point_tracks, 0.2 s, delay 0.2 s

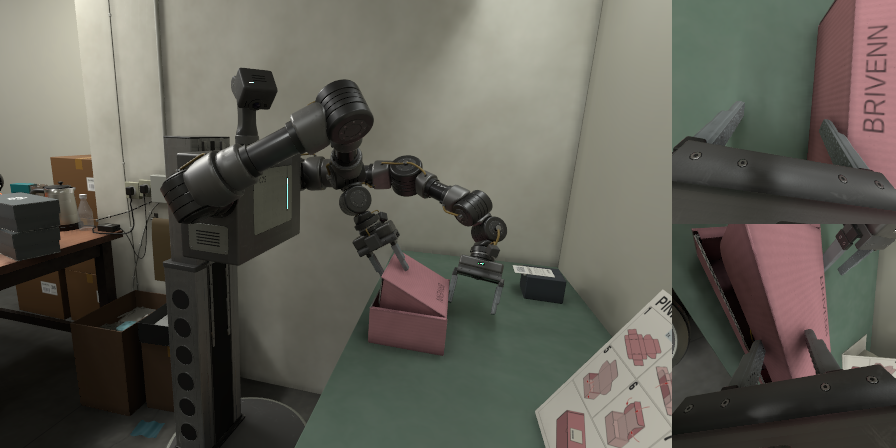R 151 122 1035, 49 87 3, 81 -45 -37, 53. L 358 211 1051, -31 92 -25, -92 -22 34, 99. Base. Camera 493, 3 -97 -23
0: (370.6, 229.7, 1.032)
1: (381.1, 275.4, 1.049)
2: (405.6, 264.0, 1.022)
10: (480.7, 260.1, 1.080)
11: (447.8, 296.5, 1.071)
12: (494.4, 309.5, 1.031)
base: (0.000, 0.000, 0.000)

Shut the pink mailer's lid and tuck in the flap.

0: (367.3, 236.6, 1.039)
1: (381.7, 281.1, 1.052)
2: (404.3, 268.4, 1.026)
10: (480.1, 260.9, 1.080)
11: (446.6, 296.9, 1.070)
12: (493.6, 310.5, 1.030)
